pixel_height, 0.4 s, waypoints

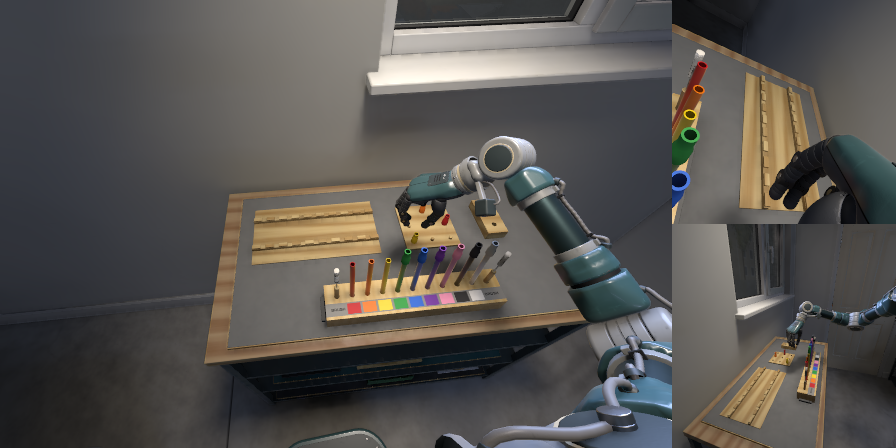R 177 524 415, -2 100 -1, -94 -2 34, 23, tips 15 28 124, 24 66 125, 6 66 125, -10 40 66, -22 40 59. Base. Head -10 52. Camera 716, 0 79 61, 100 0 0

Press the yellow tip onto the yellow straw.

R418226088501481497501t500499500i500500500m500500500r500500500l500500499 B500500500
